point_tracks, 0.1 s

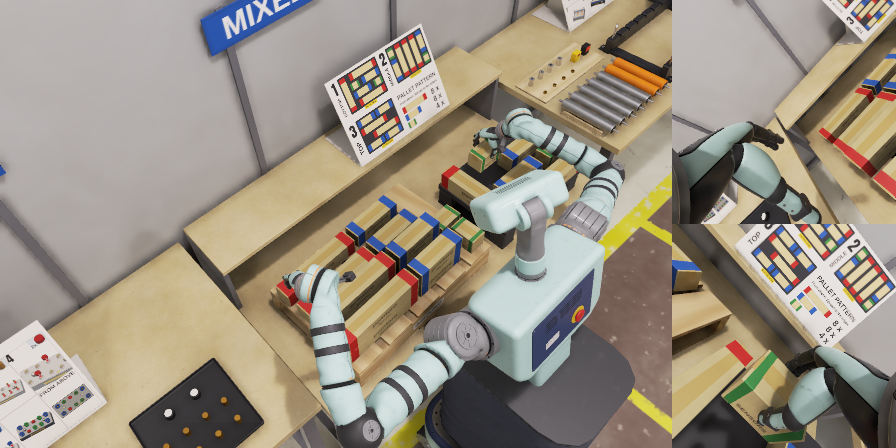R 486 -239 1904, 9 59 80, -66 -57 50, 50, tips 13 10 105, 17 72 106, 3 73 105. L -71 169 1363, 9 60 79, 67 56 -50, 81, tips 13 10 103, 18 -89 104, 3 -90 105. Base. Camera 1674, -9 -60 -80
0: (488.5, 122.9, 1.808)
1: (492.5, 155.3, 1.886)
2: (475.7, 144.4, 1.921)
3: (0.013, 0.010, 0.105)
4: (0.017, 0.072, 0.106)
5: (0.003, 0.073, 0.105)
10: (297.1, 267.6, 1.268)
11: (318.6, 308.9, 1.338)
12: (290.9, 282.3, 1.388)
13: (0.013, 0.010, 0.103)
14: (0.018, -0.089, 0.104)
15: (0.003, -0.090, 0.105)
base: (0.000, 0.000, 0.000)

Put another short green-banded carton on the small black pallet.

0: (496.1, 123.2, 1.817)
1: (498.0, 154.4, 1.899)
2: (484.6, 145.8, 1.927)
3: (0.015, 0.053, 0.090)
4: (0.017, 0.043, 0.100)
5: (0.003, 0.056, 0.101)
10: (297.0, 267.6, 1.268)
11: (318.4, 308.9, 1.338)
12: (290.8, 282.3, 1.388)
